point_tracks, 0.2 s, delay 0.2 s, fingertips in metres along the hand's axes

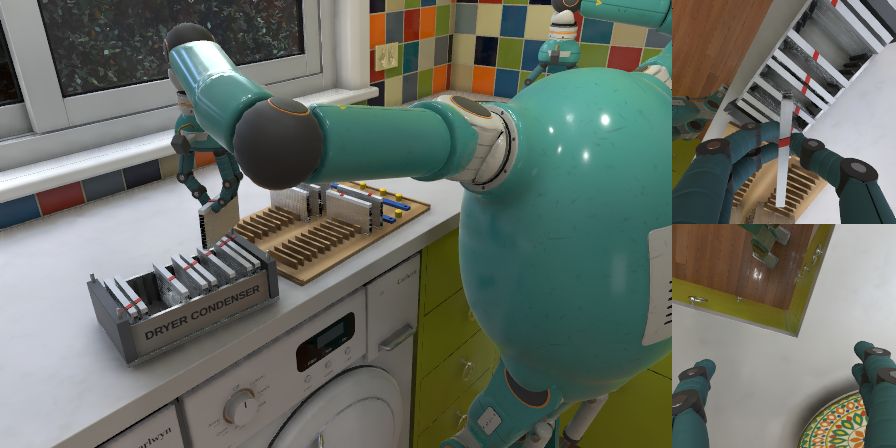R 527 -299 1289, 2 89 45, -90 -18 40, 126, tips 0 -75 146, 12 74 147, -12 74 147. L -200 -39 857, 3 90 44, -96 -9 25, 5, tips 0 12 145, 12 -10 146, -12 -10 146. Base. Camera 525, -3 -89 -45
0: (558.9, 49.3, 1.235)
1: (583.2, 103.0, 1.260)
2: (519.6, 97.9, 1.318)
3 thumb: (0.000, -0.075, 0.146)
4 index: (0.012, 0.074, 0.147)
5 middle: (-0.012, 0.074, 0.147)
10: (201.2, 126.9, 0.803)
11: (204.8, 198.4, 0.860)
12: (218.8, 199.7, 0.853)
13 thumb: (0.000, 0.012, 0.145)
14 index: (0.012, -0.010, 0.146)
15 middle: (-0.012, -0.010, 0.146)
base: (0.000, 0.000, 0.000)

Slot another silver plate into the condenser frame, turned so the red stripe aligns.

0: (558.9, 49.2, 1.235)
1: (583.2, 103.0, 1.260)
2: (519.6, 97.9, 1.318)
10: (158.1, 139.3, 0.752)
11: (165.3, 216.4, 0.803)
12: (178.9, 214.5, 0.807)
13 thumb: (0.000, 0.000, 0.140)
14 index: (0.012, -0.001, 0.142)
15 middle: (-0.012, -0.002, 0.142)
